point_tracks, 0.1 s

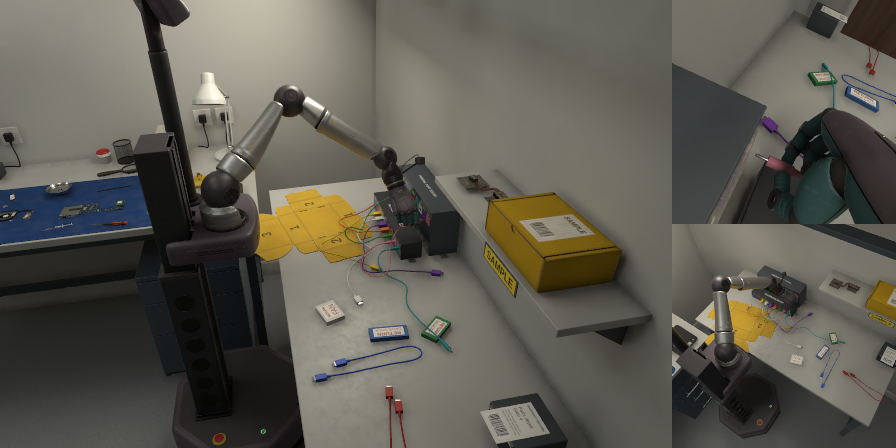R 256 4 1602, 32 78 54, 16 52 -84, 0, tips 19 36 106, 19 55 107, 6 45 63, -10 43 56, -22 42 51. Base. Camera 1819, -4 -85 -53
0: (405.2, 194.2, 1.537)
1: (413.4, 222.8, 1.610)
2: (415.2, 226.0, 1.593)
3: (0.019, 0.036, 0.106)
4: (0.019, 0.055, 0.107)
5: (0.006, 0.045, 0.063)
6: (-0.010, 0.043, 0.056)
7: (-0.022, 0.042, 0.051)
base: (0.000, 0.000, 0.000)

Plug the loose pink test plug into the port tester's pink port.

0: (406.7, 194.8, 1.538)
1: (413.9, 223.7, 1.611)
2: (415.8, 226.9, 1.594)
3: (0.020, 0.048, 0.100)
4: (0.022, 0.042, 0.099)
